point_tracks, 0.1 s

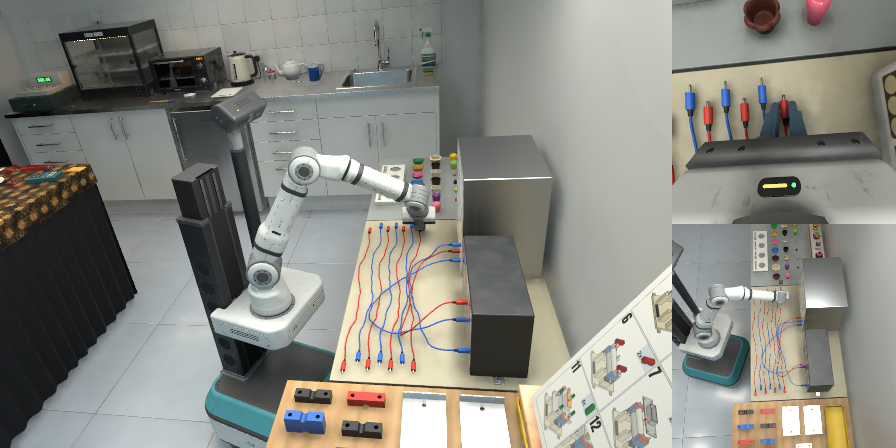R 301 11 1740, 19 42 89, 98 -1 -21, 13. Base. Camera 909, -11 -87 -49
0: (417.5, 211.4, 1.633)
1: (414.2, 226.2, 1.743)
2: (423.4, 226.1, 1.736)
base: (0.000, 0.000, 0.000)

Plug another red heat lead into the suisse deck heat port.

0: (417.4, 212.3, 1.636)
1: (415.6, 227.1, 1.744)
2: (421.3, 227.1, 1.740)
